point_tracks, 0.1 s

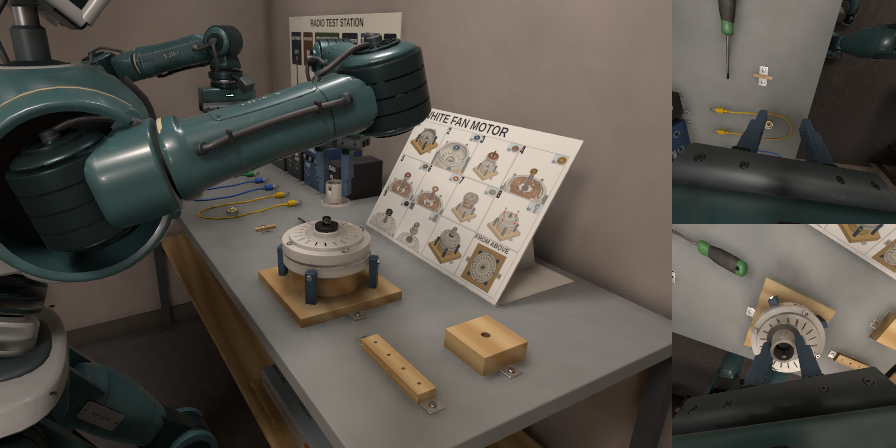R -1 -64 870, 1 93 36, 91 15 -39, 31. L -226 -170 1090, -1 93 36, -91 15 -40, 46. Base. Camera 436, 0 -93 -36
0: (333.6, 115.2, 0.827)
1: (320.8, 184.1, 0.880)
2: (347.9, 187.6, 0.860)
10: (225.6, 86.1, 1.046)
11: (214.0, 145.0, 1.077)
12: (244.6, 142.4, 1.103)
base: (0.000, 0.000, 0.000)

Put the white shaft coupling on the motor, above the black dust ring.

0: (331.7, 116.7, 0.819)
1: (327.1, 187.1, 0.867)
2: (337.8, 188.5, 0.859)
10: (225.7, 86.2, 1.046)
11: (214.1, 145.1, 1.077)
12: (244.6, 142.5, 1.103)
